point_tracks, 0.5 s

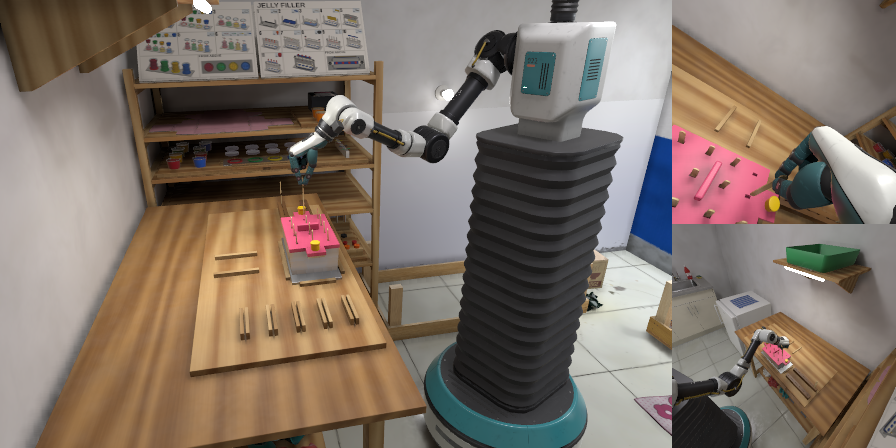R -95 -124 1322, -5 93 36, -100 -2 -9, 0, tips 15 40 124, 16 52 126, 6 45 63, -10 43 56, -22 41 52. Base. Camera 630, -2 -92 -39
0: (302.5, 137.2, 1.279)
1: (305.1, 179.4, 1.323)
2: (298.0, 179.2, 1.321)
3: (0.015, 0.040, 0.124)
4: (0.016, 0.052, 0.126)
5: (0.006, 0.045, 0.063)
6: (-0.010, 0.043, 0.056)
7: (-0.022, 0.041, 0.052)
base: (0.000, 0.000, 0.000)

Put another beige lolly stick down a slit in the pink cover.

0: (303.0, 140.0, 1.282)
1: (305.3, 182.1, 1.325)
2: (298.3, 182.0, 1.322)
3: (0.017, 0.050, 0.121)
4: (0.018, 0.042, 0.122)
6: (-0.010, 0.043, 0.055)
7: (-0.021, 0.041, 0.052)
